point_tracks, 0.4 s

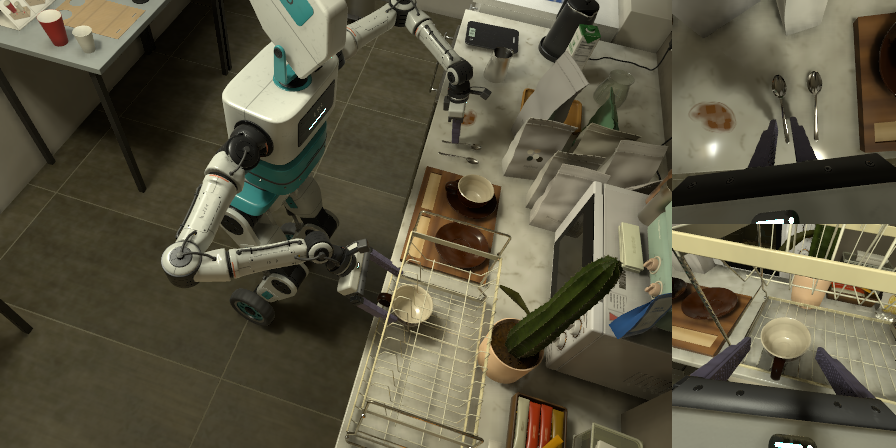R 148 180 1268, 73 49 47, -19 81 -55, 121. L 412 -301 1704, 14 61 78, -25 79 -56, 24. Base. Camera 1238, 6 -57 -82
0: (359.7, 272.9, 1.211)
1: (396.3, 269.7, 1.307)
2: (389.5, 318.9, 1.229)
10: (456.8, 107.9, 1.610)
11: (454.3, 139.9, 1.691)
12: (455.8, 131.1, 1.716)
base: (0.000, 0.000, 0.000)

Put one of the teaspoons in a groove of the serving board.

0: (361.6, 274.6, 1.214)
1: (397.9, 272.0, 1.310)
2: (391.5, 320.7, 1.230)
10: (456.8, 107.9, 1.610)
11: (454.2, 139.9, 1.691)
12: (455.7, 131.1, 1.716)
